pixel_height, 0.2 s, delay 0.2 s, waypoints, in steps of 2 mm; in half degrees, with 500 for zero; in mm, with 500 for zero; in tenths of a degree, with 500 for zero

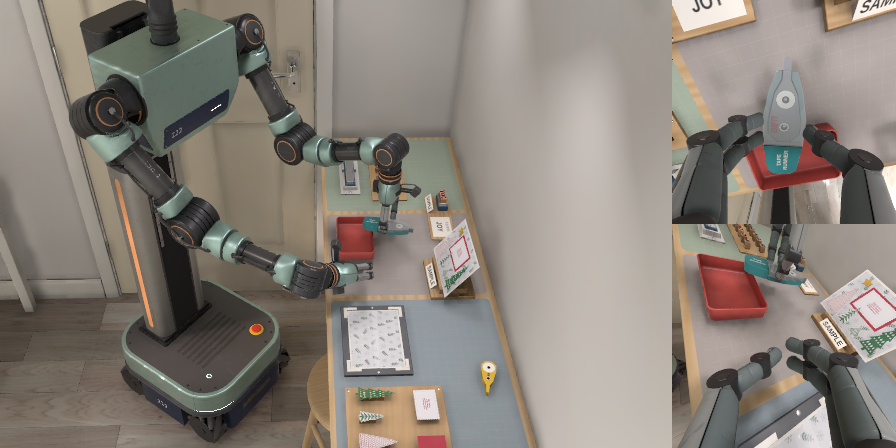R 82 1257 1253, 55 53 65, 83 -43 -35, 4, tips 0 -11 145, 12 10 146, -12 10 146. L 154 1257 1439, 1 100 -1, -26 -1 -97, 39, tips 0 28 145, 12 -28 146, -12 -28 146. Base. Camera 2111, 1 66 75, 100 -1 0

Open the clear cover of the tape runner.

R364269425500501500501t500500499i500501500m500501500 L381252423501449501486t500466485i500528490m500528490 B500499500
